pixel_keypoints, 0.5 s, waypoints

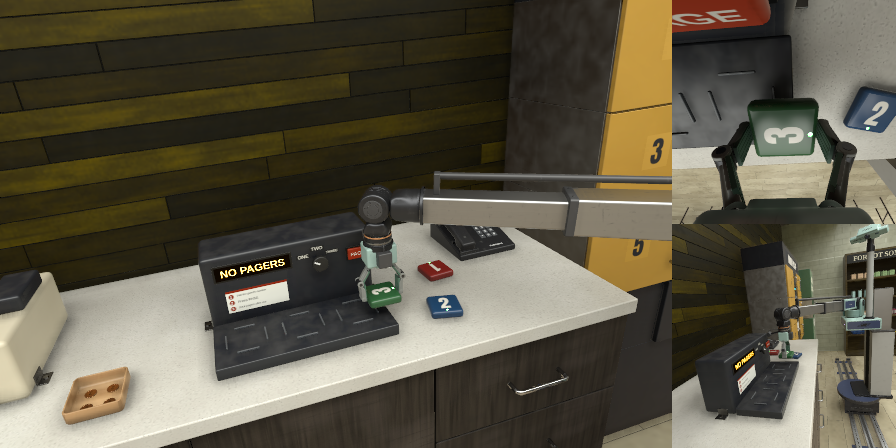R 109 165 1075, 9 92 39, 96 -18 20, 77. Base. Camera 660, -9 -92 -39

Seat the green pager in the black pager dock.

R517547496504620495539607496
